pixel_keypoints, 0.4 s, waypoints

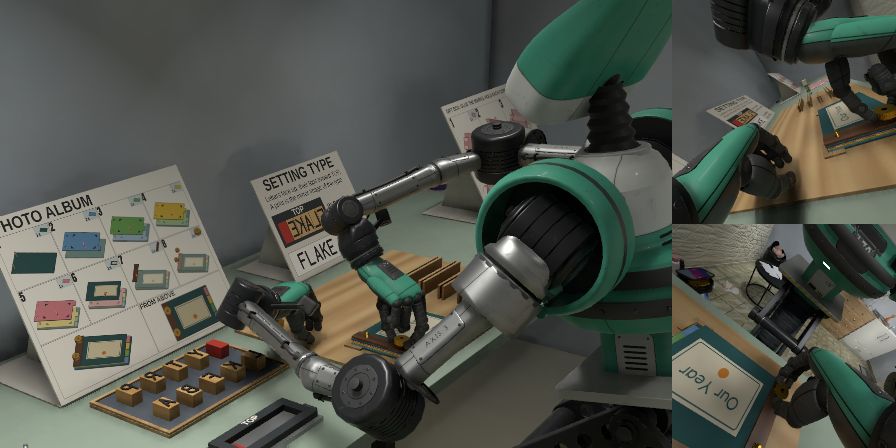R 106 185 1705, 1 95 31, 84 16 -52, 18, tips 15 31 124, 24 63 125, 6 65 125, -10 40 63, -21 39 57. L -42 182 1765, 32 70 64, -28 72 -64, 12, tips 15 -34 124, 21 -61 126, 4 -61 125, -12 -61 122, -28 -64 109. Base. Camera 1522, 0 -95 -31

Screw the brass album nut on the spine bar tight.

R565564502564663501565670500t502516495i498491496m499491496r500500496l500500497 L450596502470683498479648505t496521501i500500500m500500500l500500500
